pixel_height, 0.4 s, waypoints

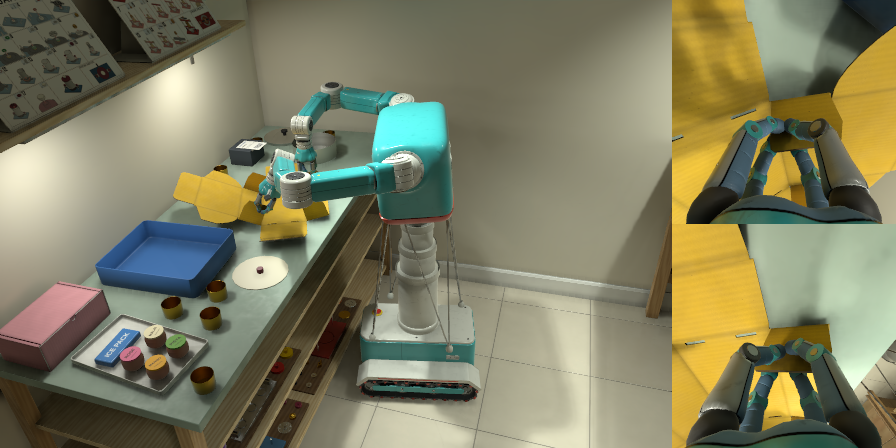R -189 1017 2043, 1 100 1, 64 0 -77, 0, tips 0 -7 121, 11 0 124, 0 7 123, -8 0 124. L -348 1023 1811, -47 88 3, -68 -34 -65, 5, tips 0 9 123, 8 0 123, 0 -9 124, -8 0 123. Base. Camera 1084, -4 52 85, 100 8 0

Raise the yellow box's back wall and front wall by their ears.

R300180048499502501499t500509495i478501487m500483489r520500487 L268210051500502500495t500489493i484500490m500519487r518500489 B500500500
